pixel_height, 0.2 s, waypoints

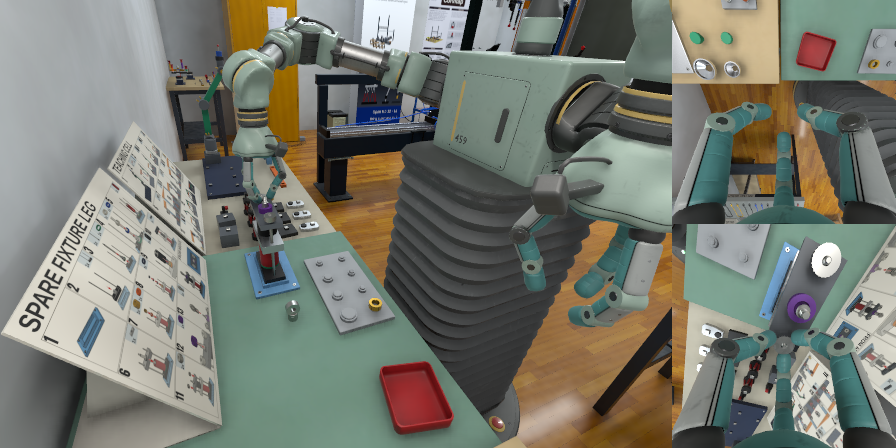R -157 317 653, 3 100 -7, -96 1 -27, 22, tips 0 -19 147, 17 8 146, -17 9 146. L 231 203 230, 0 100 1, -79 0 61, 36, tips 0 26 146, 22 -13 147, -22 -13 147. Base. Camera 505, 2 51 86, 100 -4 0

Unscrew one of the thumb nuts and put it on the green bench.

R260189196502561495502t500500499i500501500m500500500 L568290302499502500501t500500500i500499500m500500500 B500500500
